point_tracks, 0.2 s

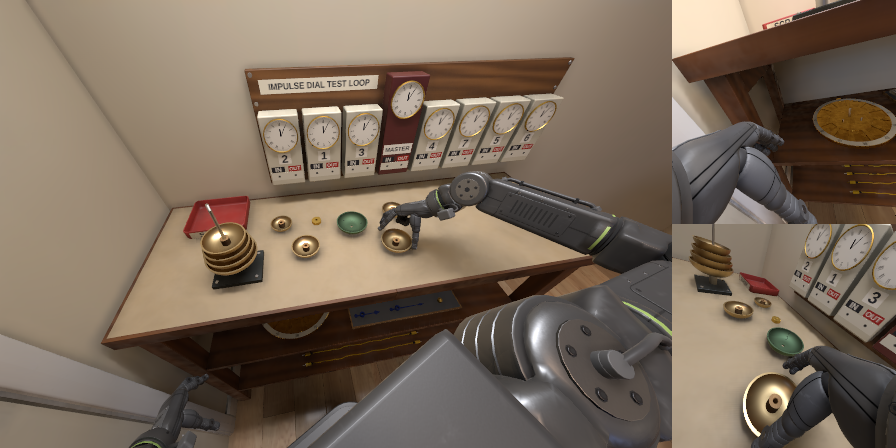R 160 30 583, -22 83 51, -72 -49 49, 81, tips 13 -11 103, 20 88 105, 5 90 105, -8 34 55, -19 34 49. L -273 380 480, 35 48 81, 60 55 -58, 81, tips 13 10 103, 18 -89 104, 3 -89 105, -11 -90 102, -24 -88 86. Base. Head -33 44. Camera 1313, 0 -72 -70
0: (414.7, 192.9, 0.522)
1: (413.8, 244.9, 0.558)
2: (380.6, 225.1, 0.608)
3: (0.013, -0.011, 0.103)
4: (0.020, 0.088, 0.105)
5: (0.005, 0.090, 0.105)
6: (-0.008, 0.034, 0.055)
7: (-0.019, 0.034, 0.049)
10: (150.7, 411.7, 0.384)
11: (214.1, 425.5, 0.451)
12: (201.7, 377.9, 0.510)
13: (0.013, 0.010, 0.103)
14: (0.018, -0.089, 0.104)
15: (0.003, -0.089, 0.105)
16: (-0.011, -0.090, 0.102)
17: (-0.024, -0.088, 0.086)
base: (0.000, 0.000, 0.000)
head: (-0.585, 0.773)

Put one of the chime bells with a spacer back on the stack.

0: (412.9, 198.3, 0.533)
1: (412.0, 248.9, 0.569)
2: (379.6, 229.1, 0.619)
3: (0.013, -0.010, 0.104)
4: (0.020, 0.089, 0.104)
5: (0.005, 0.089, 0.105)
6: (-0.008, 0.034, 0.054)
7: (-0.018, 0.034, 0.049)
10: (150.7, 411.6, 0.384)
11: (214.1, 425.5, 0.451)
12: (201.7, 377.9, 0.510)
